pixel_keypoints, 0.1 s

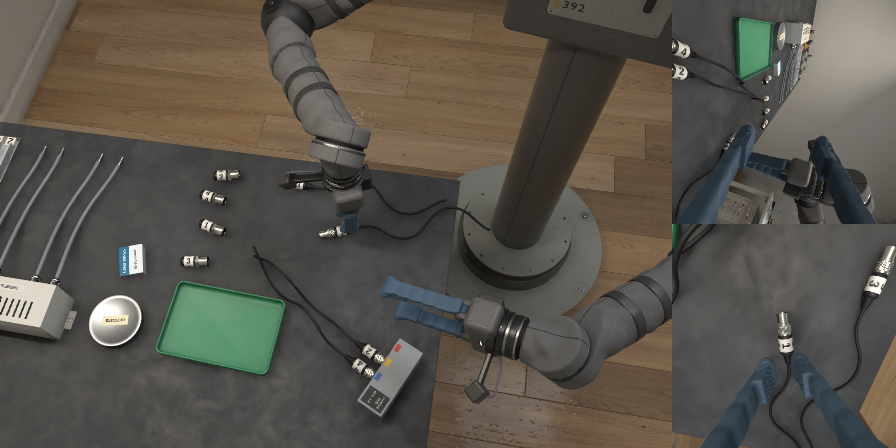R 20 -11 1230, 6 44 90, -23 -87 44, 18. L 97 116 1027, -85 -23 47, -30 -51 -80, 65. Camera 1167, -7 -44 -90

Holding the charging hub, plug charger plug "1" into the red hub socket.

R506441504512502504508474504 L636647500
